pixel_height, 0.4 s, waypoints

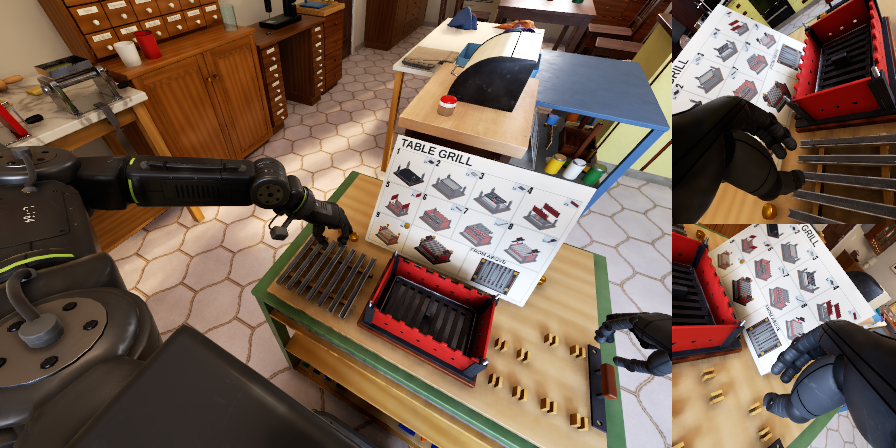R 414 427 126, -1 99 11, -10 -11 99, 18, tips 13 24 104, 20 55 106, 6 55 106, -8 34 55, -18 33 49. L -7 474 362, 7 100 1, -99 7 -13, 19, tips 12 -23 104, 20 -55 105, 5 -55 105, -8 -34 55, -18 -33 50. Base. Head 29 49. Camera 641, 0 75 66, 100 0 0

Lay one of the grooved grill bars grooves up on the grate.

R613348214t500500500m500499500r500500499l500500499 L354270092501556506499t500500500i500500500m500500500r500500500l500500500 B500500500
